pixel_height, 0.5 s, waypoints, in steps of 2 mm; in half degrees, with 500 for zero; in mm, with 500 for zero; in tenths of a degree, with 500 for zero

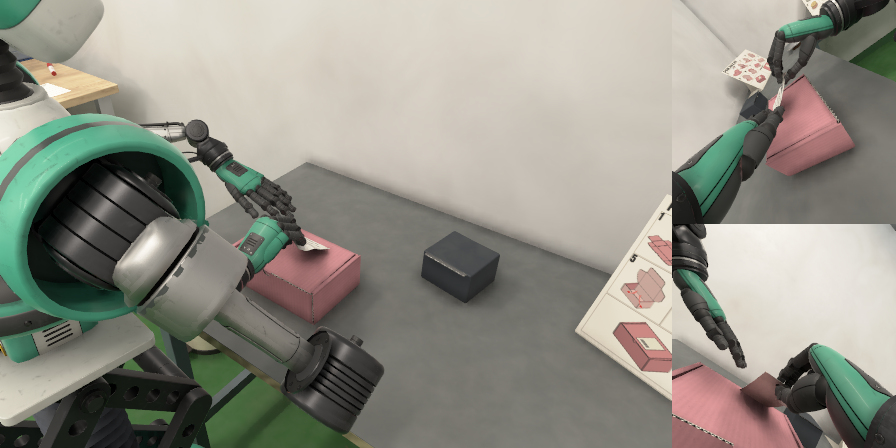R -93 586 809, 50 55 66, 33 -83 45, 0, tips 15 42 123, 20 53 124, 4 53 124, -12 49 121, -28 52 109. L -190 639 952, 17 98 -7, -85 18 50, 30, tips 55 -104 74, 27 -143 97, 4 -153 102, -18 -145 97, -40 -123 85. Base. Camera 1510, 0 56 83, 100 0 0

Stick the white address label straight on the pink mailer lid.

R284249450t501508497i500496498m500498499r500500500l500500500 L251219435500500500499t500500500i500501501m500500501r500500500l500500500 B500500500
